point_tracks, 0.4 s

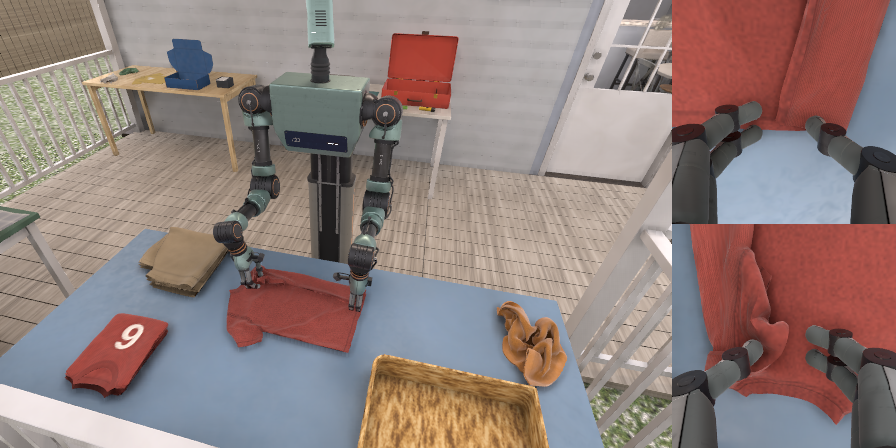R -285 199 1301, 27 74 62, -21 67 -71, 37, tips 0 -27 145, 12 27 147, -12 27 146. L 72 259 1235, -1 70 72, 21 -70 68, 38, tips 0 28 146, 12 -27 147, -12 -27 147. Base. Camera 1761, 1 -81 -59
0: (242.1, 255.2, 1.227)
1: (259.1, 271.9, 1.322)
2: (253.2, 284.2, 1.281)
3: (0.000, -0.027, 0.145)
4: (0.012, 0.027, 0.147)
5: (-0.012, 0.027, 0.146)
10: (358.0, 278.0, 1.149)
11: (357.3, 291.7, 1.255)
12: (354.4, 305.8, 1.215)
13: (0.000, 0.028, 0.146)
14: (0.012, -0.027, 0.147)
15: (-0.012, -0.027, 0.147)
base: (0.000, 0.000, 0.000)

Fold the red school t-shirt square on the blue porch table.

0: (239.4, 256.2, 1.198)
1: (255.6, 275.0, 1.289)
2: (249.3, 287.0, 1.246)
3: (0.000, -0.027, 0.146)
10: (356.9, 280.2, 1.122)
11: (356.0, 295.7, 1.224)
12: (352.9, 309.7, 1.183)
13: (0.000, 0.028, 0.145)
